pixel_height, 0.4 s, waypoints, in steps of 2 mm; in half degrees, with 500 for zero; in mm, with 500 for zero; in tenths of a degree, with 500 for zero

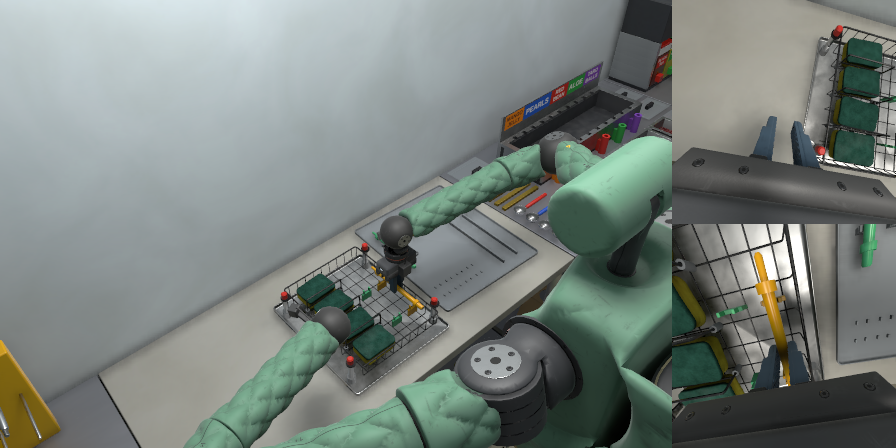R 94 1271 1174, 0 100 0, 78 0 62, 13. L -140 1177 891, -31 87 39, 78 1 62, 22. Base. Camera 2171, -4 66 75, 100 6 0

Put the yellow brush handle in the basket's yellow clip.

R395290439499500500514 L308349498500500499500 B500500500
